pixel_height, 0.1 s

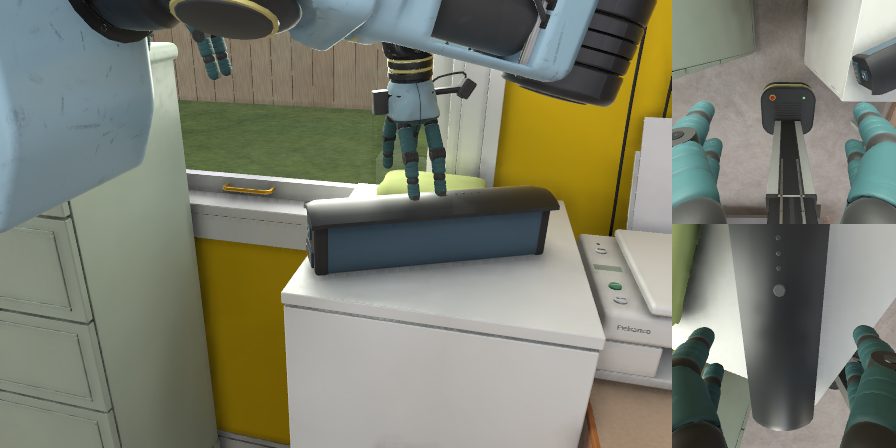R 109 244 747, 8 100 4, 18 2 -98, 112, tips 18 -66 131, 19 66 131, -19 66 131, -19 -65 131. L -220 97 768, 0 100 0, 96 0 -26, 112, tips 19 66 131, 19 -66 131, -19 -66 131, -19 66 131. Camera 383, 0 40 92, 100 0 0

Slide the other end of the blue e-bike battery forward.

R451170137501500490500i500500500m500501500r500499500 L175065285
